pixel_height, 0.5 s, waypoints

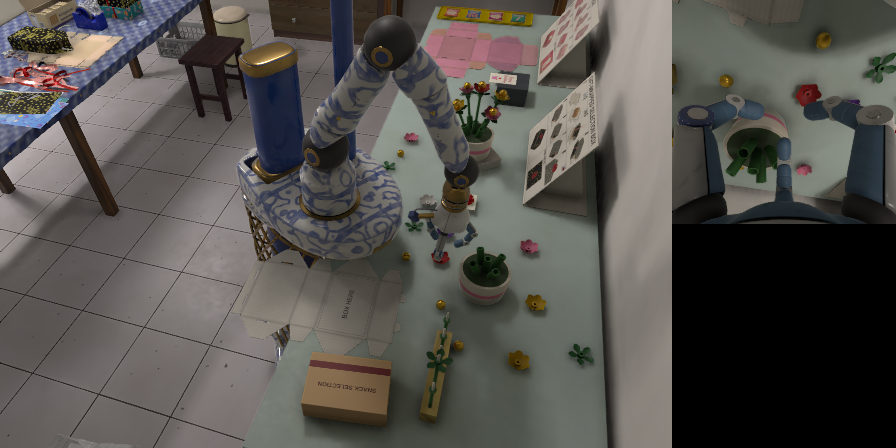R 226 970 882, -5 100 4, 45 -1 89, 48, tips 0 -32 133, 28 16 133, -28 16 133. Base. Camera 1085, -3 70 71, 100 5 0

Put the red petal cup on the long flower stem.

R441248049501496500501t500500499i500500500m500500500
